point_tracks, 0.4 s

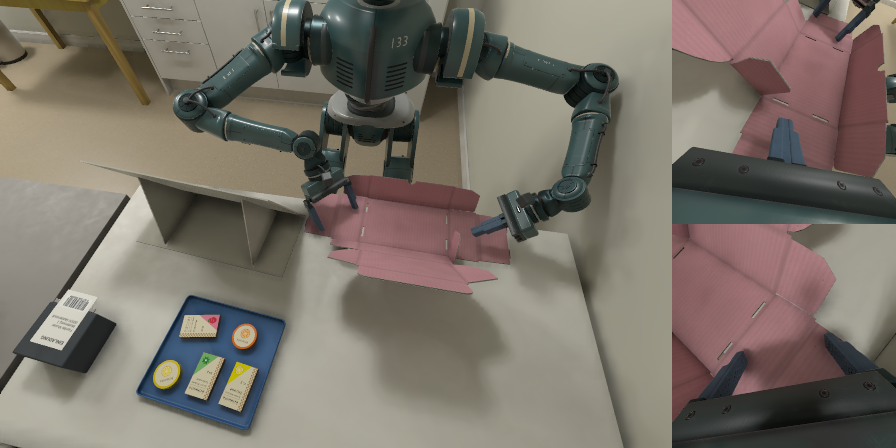R 4 -24 878, 37 83 42, -79 51 -33, 108. L 359 18 806, -73 40 55, -3 -83 56, 0. Base. Camera 738, -1 -55 -83
0: (319.7, 175.6, 0.828)
1: (354.5, 203.0, 0.899)
2: (317.8, 226.4, 0.857)
10: (526.9, 210.5, 0.740)
11: (475.3, 227.0, 0.812)
12: (477.5, 233.6, 0.801)
base: (0.000, 0.000, 0.000)

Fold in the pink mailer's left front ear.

0: (320.1, 180.7, 0.839)
1: (354.0, 206.9, 0.913)
2: (317.7, 230.2, 0.873)
10: (540.4, 183.1, 0.788)
11: (492.2, 200.4, 0.872)
12: (493.8, 206.4, 0.860)
